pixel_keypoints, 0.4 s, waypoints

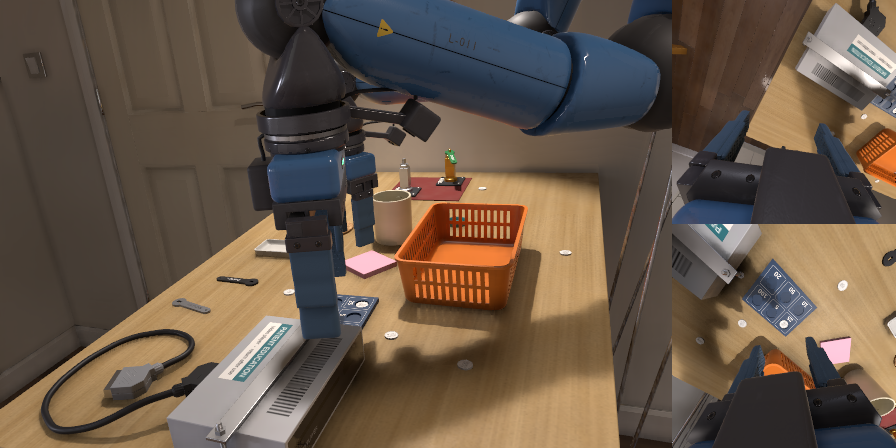R 23 11 860, 11 93 34, -55 -23 80, 60. L -9 55 471, 11 93 34, 6 -35 94, 94. Base. Camera 443, -10 -93 -34

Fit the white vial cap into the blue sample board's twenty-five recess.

done
